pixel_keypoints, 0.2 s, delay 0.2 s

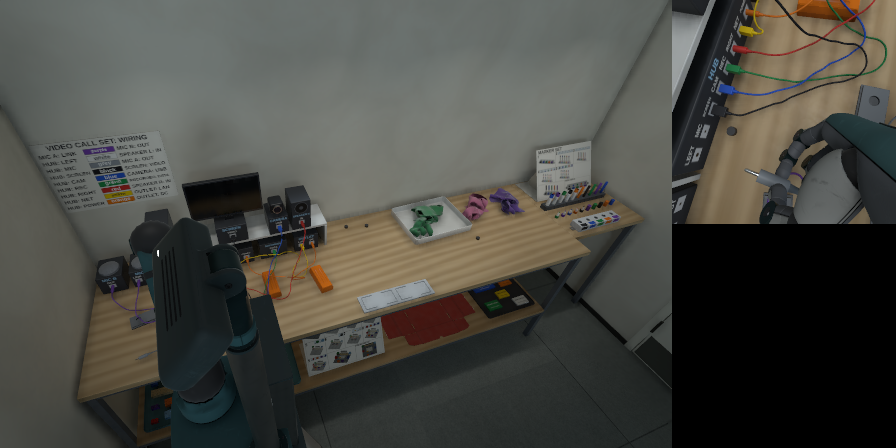R -634 217 1398, -76 23 61, 63 48 61, 1, tips 20 34 107, 22 55 108, 7 45 62. Base. Camera 1282, 3 -75 -66

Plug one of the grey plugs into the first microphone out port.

R337589541320592538322593533t502511494i499489493m500500500 B500500500
